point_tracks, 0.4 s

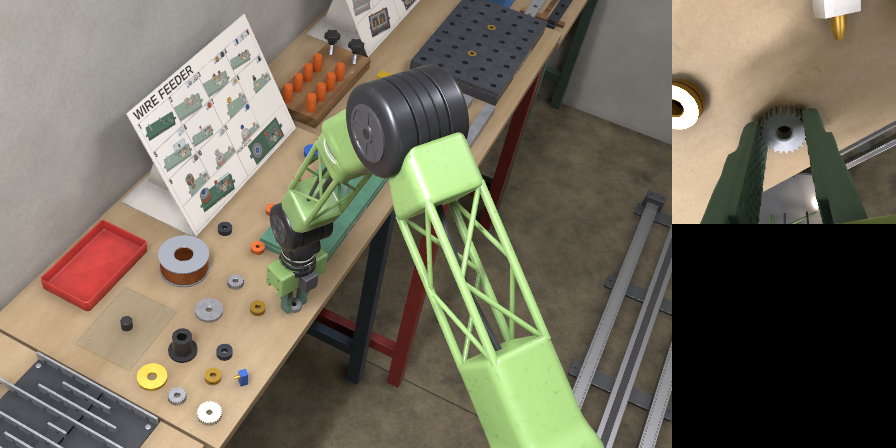R -84 161 1703, -9 69 72, 76 -42 50, 28. Base. Camera 1352, 9 -69 -72
0: (296.2, 265.0, 1.616)
1: (283.0, 310.4, 1.691)
2: (302.0, 299.1, 1.715)
base: (0.000, 0.000, 0.000)

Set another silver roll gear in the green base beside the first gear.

0: (306.1, 235.1, 1.611)
1: (294.7, 280.8, 1.688)
2: (309.0, 271.9, 1.707)
